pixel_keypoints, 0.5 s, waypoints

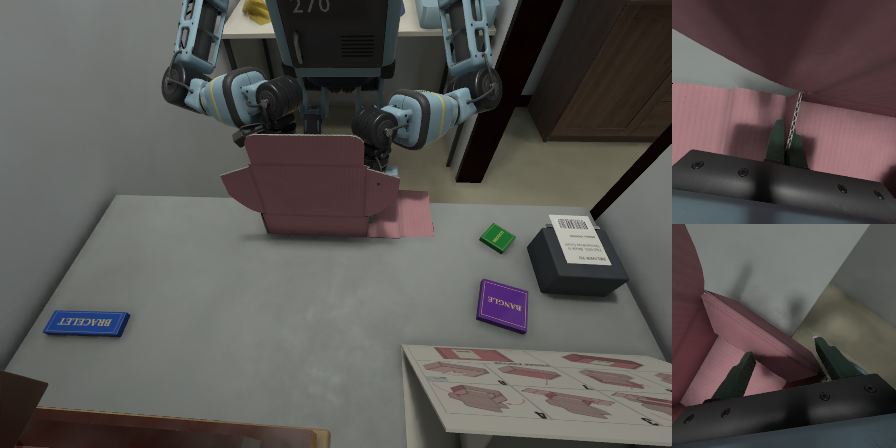R -137 -98 774, -13 72 68, -68 -56 47, 83. L 74 -17 749, -1 84 54, -99 -7 10, 3. Base. Camera 1390, -4 -60 -80

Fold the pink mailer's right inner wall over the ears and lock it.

R441379518453461504423442478 L534420514527490514534490515 B500500500
